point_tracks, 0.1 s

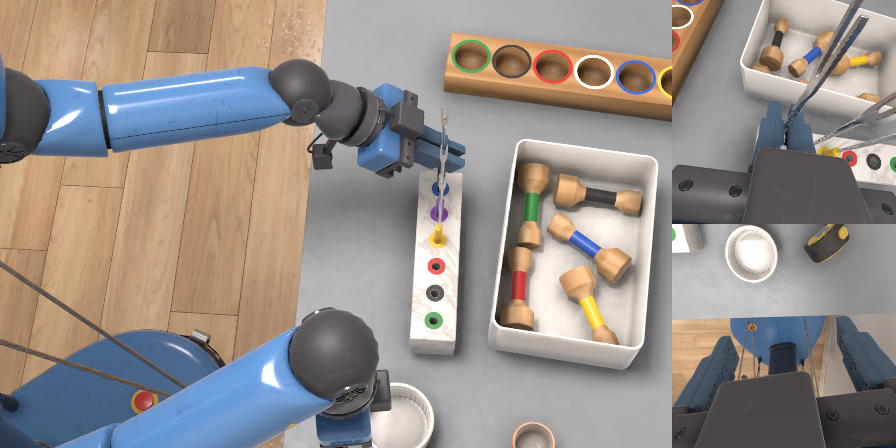R 10 199 1144, 5 40 91, 8 91 -40, 94. L 140 -82 1367, 82 29 50, -9 91 -40, 7. Camera 1376, -5 -40 -91
0: (339.4, 386.5, 1.034)
1: (340.8, 364.2, 1.167)
2: (349.8, 473.9, 1.121)
10: (371.0, 122.9, 1.307)
11: (449.2, 166.1, 1.362)
12: (450.2, 146.3, 1.372)

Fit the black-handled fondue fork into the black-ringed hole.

0: (339.2, 386.6, 1.034)
1: (340.7, 364.3, 1.167)
2: (349.6, 474.0, 1.120)
10: (370.6, 112.9, 1.286)
11: (450.2, 154.6, 1.341)
12: (451.0, 139.7, 1.349)
